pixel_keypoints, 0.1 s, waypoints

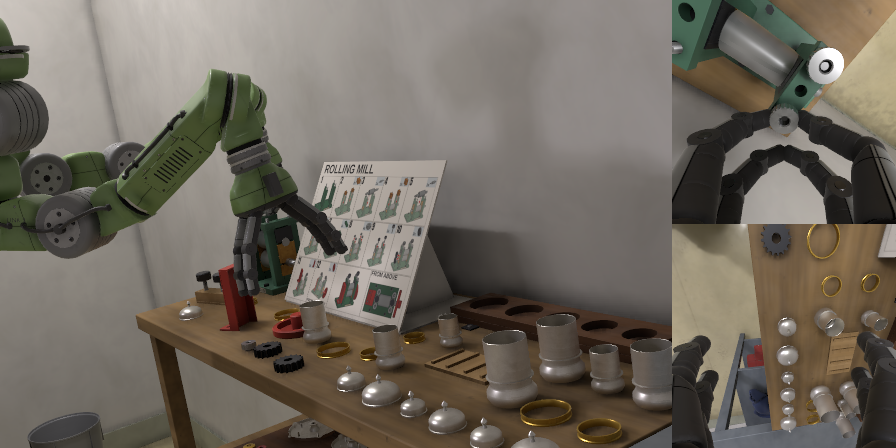R -63 60 1231, 37 93 10, 81 -37 45, 126, tips 18 -74 147, 18 74 147, -18 74 147, -18 -74 147. L -148 -41 1987, 22 94 25, -88 8 47, 16, tips 19 16 145, 18 -16 146, -18 -4 145, -18 5 145. Base. Camera 430, -17 -97 -16

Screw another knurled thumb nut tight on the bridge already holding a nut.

R424444499412591499497532499i500500500m500500500r500500500 L423398499434472498440471498t500469482i500545468m500543463r500459465 B500500500
